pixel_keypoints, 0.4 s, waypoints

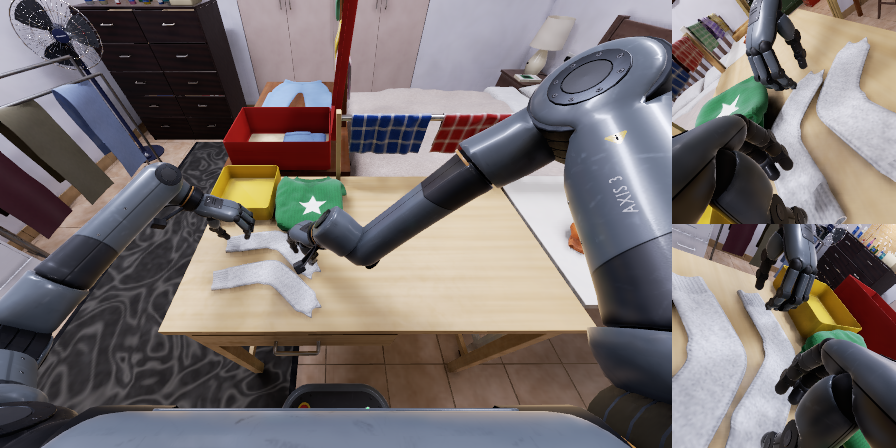R -84 81 617, -1 63 78, -67 -59 46, 39, tips 17 19 123, 26 75 125, 6 75 124, -15 76 121. L -286 30 661, 4 64 77, -99 13 -6, 39, tips 17 -19 124, 26 -75 125, 6 -75 125, -15 -75 121. Base. Head 0 50. Camera 1349, 0 -64 -77

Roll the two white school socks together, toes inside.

R464512533477563525461539530t500499500i500500500m500500500r500500500 L386480532395523528412520527t500499500i500500500m500500500r500500500 B500500500
